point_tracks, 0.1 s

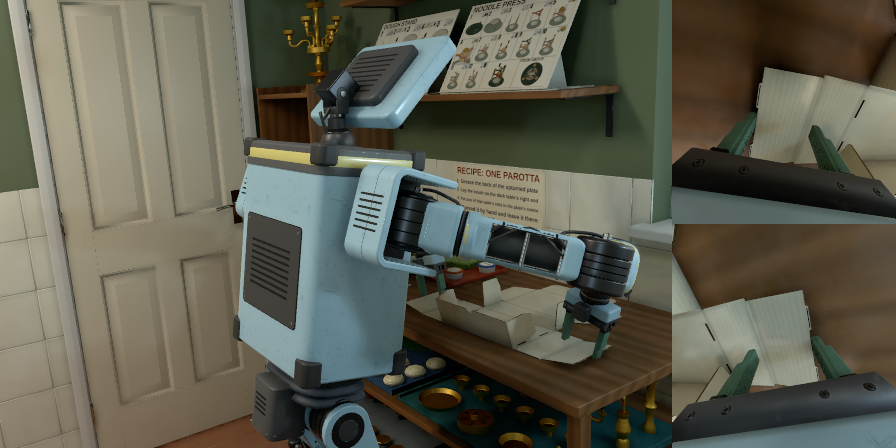R 567 276 1463, -8 91 41, 56 38 -74, 74. L 288 209 1870, 20 98 2, 53 -9 -84, 73. Base. Camera 650, -7 -97 -21
0: (592.9, 297.7, 1.414)
1: (563.7, 332.2, 1.498)
2: (597.9, 353.1, 1.428)
10: (424.3, 254.0, 1.868)
11: (442.9, 293.7, 1.831)
12: (422.2, 293.7, 1.909)
base: (0.000, 0.000, 0.000)

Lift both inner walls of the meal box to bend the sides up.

0: (592.1, 290.6, 1.413)
1: (562.6, 324.3, 1.497)
2: (592.8, 344.4, 1.436)
10: (424.6, 248.8, 1.862)
11: (443.6, 287.8, 1.823)
12: (424.8, 289.5, 1.895)
